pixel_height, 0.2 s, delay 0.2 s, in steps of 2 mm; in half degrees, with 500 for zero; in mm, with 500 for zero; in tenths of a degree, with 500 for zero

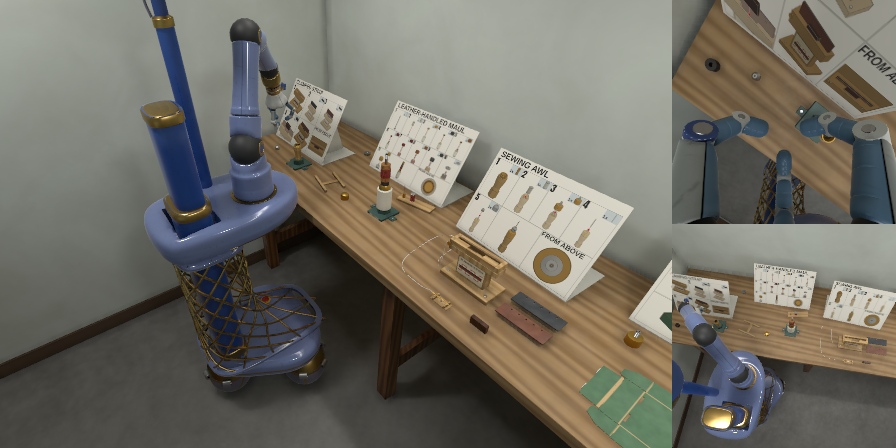R -259 676 1667, 5 96 26, 69 16 -71, 38, tips 0 -27 132, 24 14 133, -23 14 133. Base. Camera 1659, -1 60 80, 100 3 0

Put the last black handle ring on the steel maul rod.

R267118483500472498499t500500500i500500500m500500500 B500500500
